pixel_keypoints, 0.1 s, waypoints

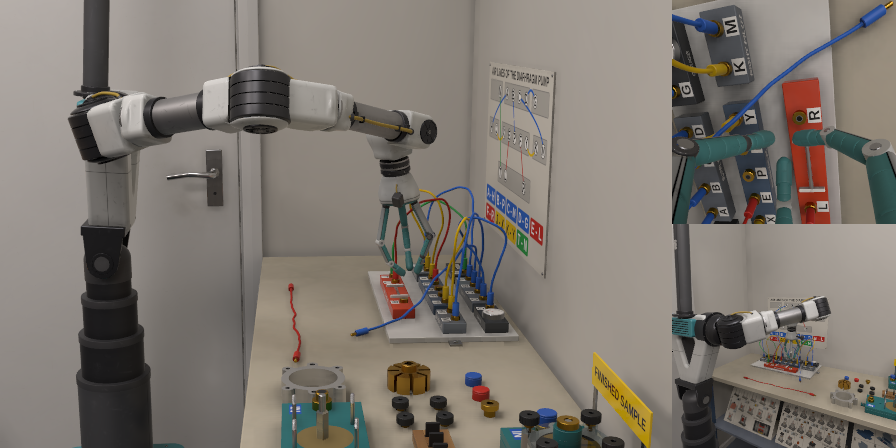R 151 91 1835, 15 95 28, -81 -4 58, 21, tips 0 -17 200, 14 8 200, -15 9 200. Base. Camera 583, 0 -98 -21

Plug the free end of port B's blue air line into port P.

R569500486565591471545582472t500500500i500500500m500500500 B500500500
